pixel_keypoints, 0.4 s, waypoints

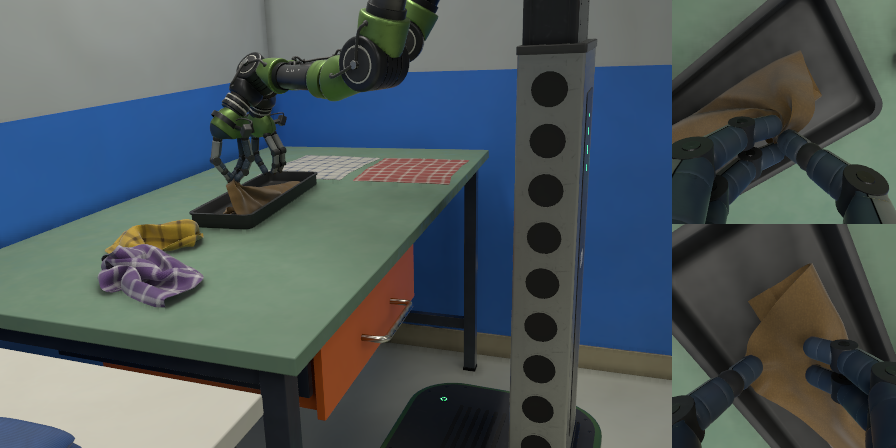R -174 -148 1724, 21 95 22, 72 1 -70, 30, tips 0 -25 146, 12 23 147, -12 23 146. L -239 -111 1490, -2 95 31, -85 15 -51, 0, tips 0 4 145, 12 -10 145, -12 -6 148. Base. Camera 1204, -5 -96 -28

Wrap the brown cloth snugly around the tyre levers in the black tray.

R422349500428417496440414501t500500500i500500500m500501500 L397344496393423497401421496t500486492i500507497m500515494 B500500500
